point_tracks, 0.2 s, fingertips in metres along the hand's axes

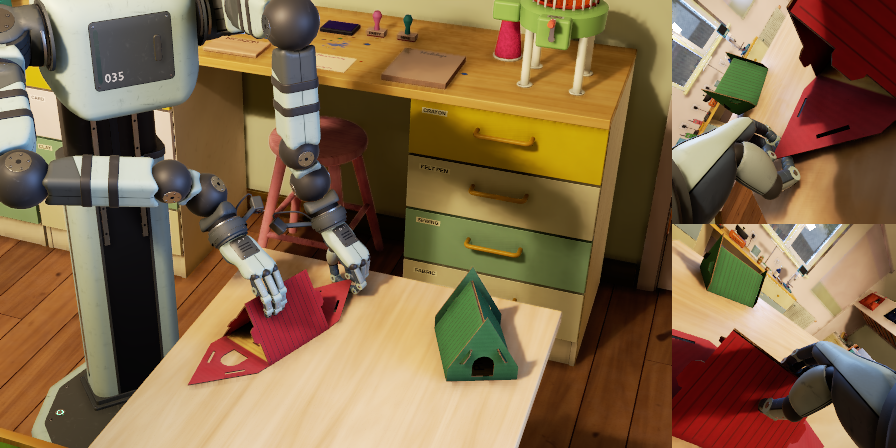R -105 125 1703, 22 89 40, 57 21 -79, 37, tips 12 11 105, 18 59 105, 3 62 105, -10 65 102. L 19 115 1863, 1 86 51, -73 -35 59, 0, tips 15 -31 88, 16 -50 89, 6 -36 58, -8 -34 52. Base. Camera 1046, 1 -86 -51
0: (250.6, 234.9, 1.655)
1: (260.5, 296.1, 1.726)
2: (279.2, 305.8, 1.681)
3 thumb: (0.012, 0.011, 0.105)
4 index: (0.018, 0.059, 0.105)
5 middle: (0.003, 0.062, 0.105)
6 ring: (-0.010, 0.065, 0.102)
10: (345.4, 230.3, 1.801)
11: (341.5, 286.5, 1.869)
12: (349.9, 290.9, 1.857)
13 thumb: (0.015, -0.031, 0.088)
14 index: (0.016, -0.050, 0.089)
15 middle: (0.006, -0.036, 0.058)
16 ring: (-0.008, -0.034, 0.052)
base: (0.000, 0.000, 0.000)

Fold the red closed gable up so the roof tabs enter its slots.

0: (250.8, 235.2, 1.656)
1: (263.0, 297.7, 1.721)
2: (276.9, 304.8, 1.687)
3 thumb: (0.012, 0.020, 0.104)
4 index: (0.018, 0.055, 0.104)
5 middle: (0.004, 0.058, 0.104)
6 ring: (-0.010, 0.064, 0.102)
10: (344.8, 226.1, 1.795)
11: (340.9, 282.6, 1.863)
12: (349.4, 287.1, 1.850)
13 thumb: (0.015, -0.031, 0.089)
14 index: (0.016, -0.051, 0.091)
15 middle: (0.005, -0.036, 0.056)
16 ring: (-0.008, -0.034, 0.051)
